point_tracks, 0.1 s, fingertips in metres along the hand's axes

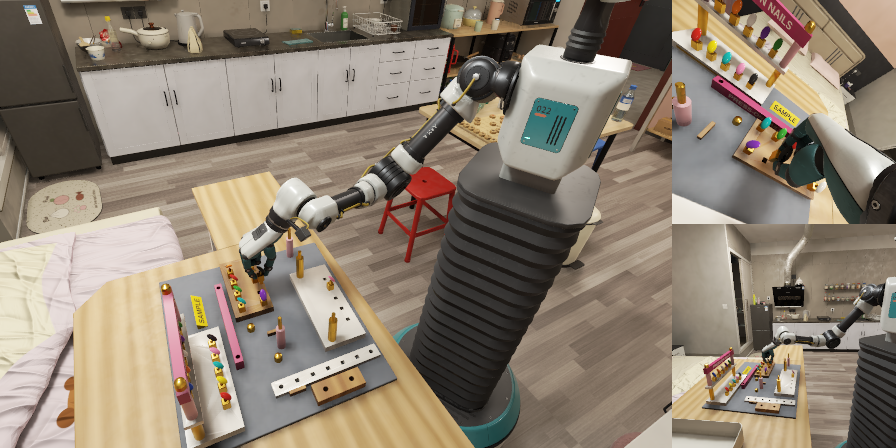R -191 123 973, -5 79 62, -91 22 -34, 3, tips 15 33 124, 16 59 126, 7 44 67, -9 40 59, -21 40 54. Base. Camera 801, 5 -78 -62
0: (254.6, 235.4, 0.898)
1: (263.1, 271.0, 0.977)
2: (253.9, 273.4, 0.969)
3 thumb: (0.015, 0.033, 0.124)
4 index: (0.016, 0.059, 0.126)
5 middle: (0.007, 0.044, 0.067)
6 ring: (-0.009, 0.040, 0.059)
7 little: (-0.021, 0.040, 0.054)
base: (0.000, 0.000, 0.000)

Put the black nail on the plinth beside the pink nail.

0: (267.1, 235.0, 0.890)
1: (274.2, 271.1, 0.968)
2: (266.3, 273.2, 0.961)
3 thumb: (0.016, 0.046, 0.120)
4 index: (0.018, 0.043, 0.120)
5 middle: (0.007, 0.044, 0.065)
6 ring: (-0.010, 0.041, 0.057)
7 little: (-0.021, 0.041, 0.052)
